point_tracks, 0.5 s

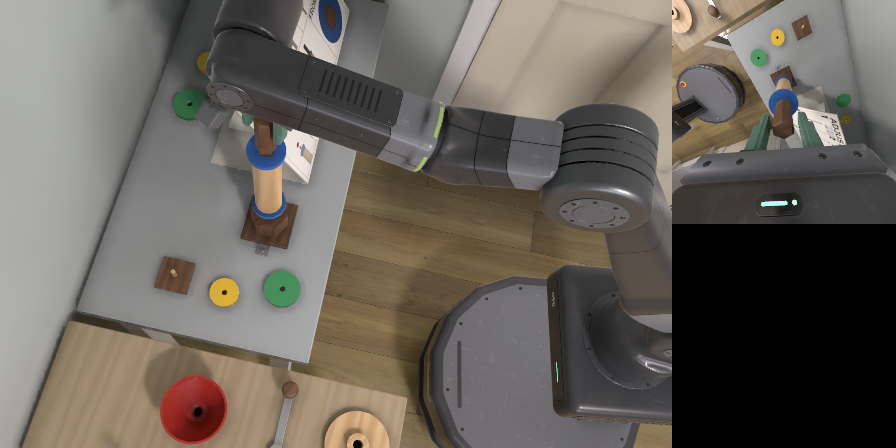R -95 -132 852, -8 34 94, -84 -52 12, 39. Camera 1132, 8 -34 -94
0: (261.5, 73.6, 0.739)
1: (282.2, 135.2, 0.848)
2: (245.6, 113.1, 0.855)

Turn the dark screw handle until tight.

0: (261.2, 73.1, 0.739)
1: (283.5, 115.3, 0.858)
2: (243.8, 132.5, 0.845)
